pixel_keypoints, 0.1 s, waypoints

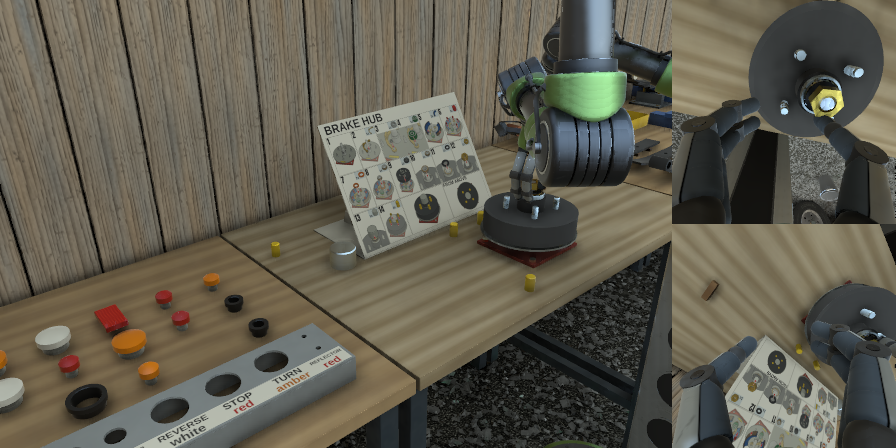R 474 -204 1354, 4 91 42, -2 42 -91, 59, tips 0 -39 145, 12 38 146, -12 37 146. L 396 -72 1203, 6 91 42, 69 -34 64, 59, tips 0 42 146, 12 -34 147, -12 -34 147. Base. Camera 618, -5 -90 -43

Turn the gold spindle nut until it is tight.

R712285500701356502713373497t500500500i500500500m500500500 L689358504691437502674453506t500492499i500499500m500500500 B500500500
